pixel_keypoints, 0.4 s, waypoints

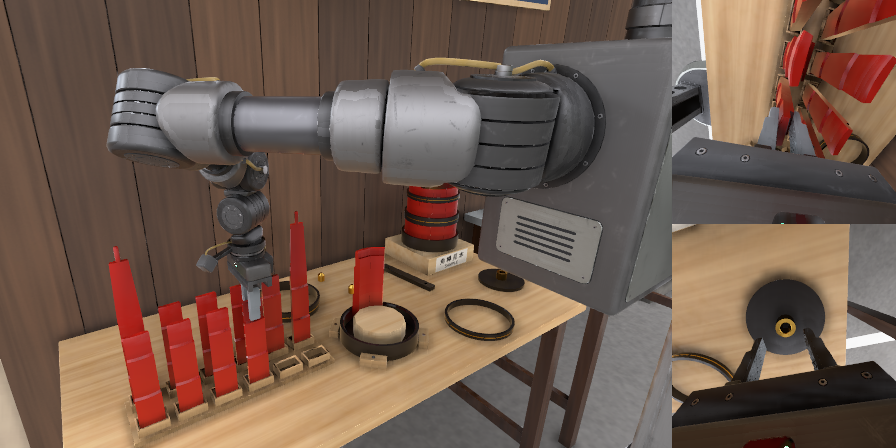R 523 114 1296, 0 94 34, 84 -19 51, 54. L -167 171 826, 0 94 35, -54 -29 79, 16. Base. Camera 631, 0 -94 -35

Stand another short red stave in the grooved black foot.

R671499500 L410530491412608488417618494
